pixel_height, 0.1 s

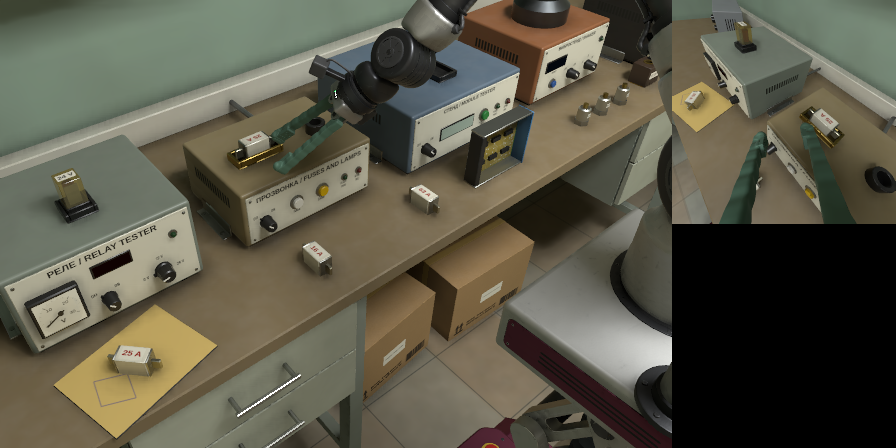R -94 569 841, -73 68 10, -11 -27 96, 51. Camera 776, -1 66 75, 100 1 0

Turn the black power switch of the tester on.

R287159204510517498500
